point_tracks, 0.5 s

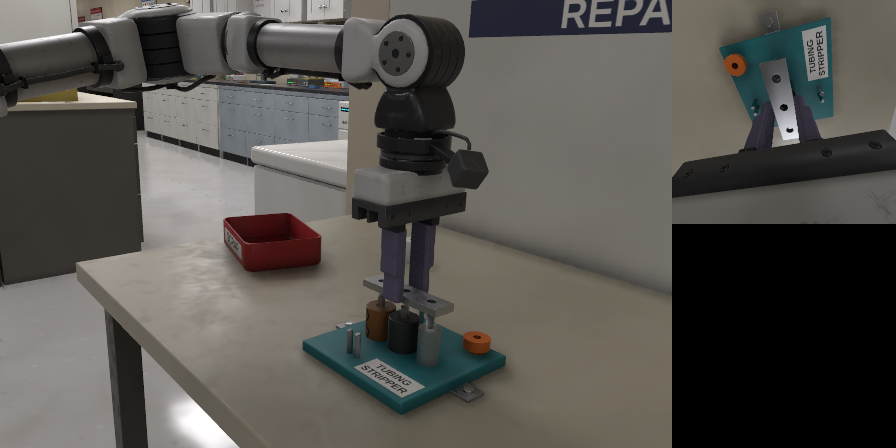R 71 61 586, -2 96 27, -78 15 -60, 25. Camera 292, 2 -96 -26
0: (411.6, 166.1, 0.554)
1: (421.0, 279.2, 0.600)
2: (388.9, 288.9, 0.572)

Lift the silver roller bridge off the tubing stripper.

0: (470.4, 151.9, 0.602)
1: (467.7, 259.8, 0.640)
2: (455.6, 263.3, 0.628)
